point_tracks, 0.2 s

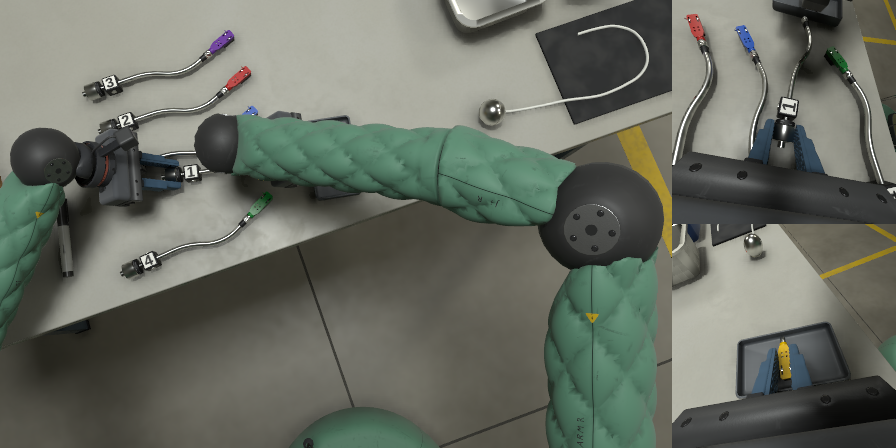R -9 -118 963, 72 -1 69, 16 98 -15, 15. L -279 -83 963, 61 4 79, 13 98 -15, 27. Camera 1783, 0 -15 -99
0: (273.2, 147.9, 0.880)
1: (328.1, 143.4, 0.966)
2: (331.4, 163.5, 0.960)
10: (103.6, 165.7, 0.869)
11: (171.1, 187.4, 0.960)
12: (168.6, 160.5, 0.967)

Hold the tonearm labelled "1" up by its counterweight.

0: (272.3, 145.6, 0.868)
1: (328.2, 142.9, 0.953)
2: (331.0, 159.9, 0.949)
10: (102.6, 164.5, 0.865)
11: (169.7, 178.5, 0.958)
12: (168.6, 167.0, 0.961)
